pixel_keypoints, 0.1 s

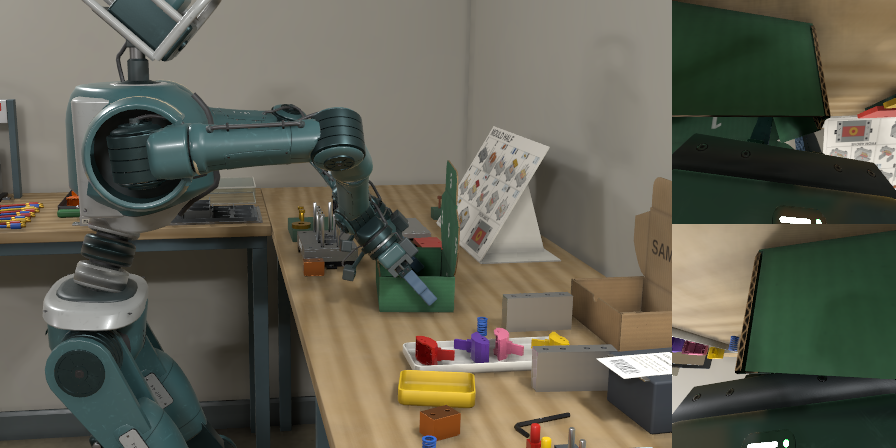R 174 137 1742, 67 74 0, 1 -1 100, 22. L 168 79 1942, 67 68 30, 1 -40 92, 27. Base. Camera 1386, 0 -98 -21

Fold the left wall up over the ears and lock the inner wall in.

R548540500592612500590609500 L543503504579554503580567506 B500500500
